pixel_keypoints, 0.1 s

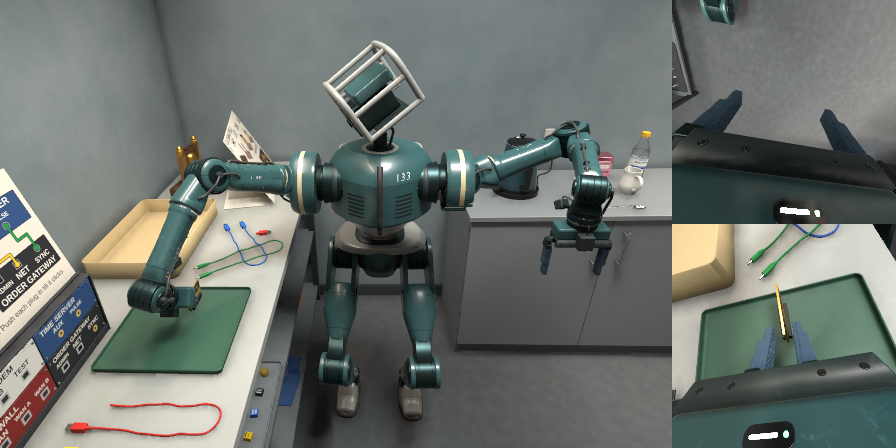R -380 192 1136, 8 20 98, 100 -1 -8, 25. L 560 107 1062, 4 87 49, 99 1 -10, 110. Base. Camera 750, -4 -87 -49

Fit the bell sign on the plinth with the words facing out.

R330608500343610500360610500 B500500500
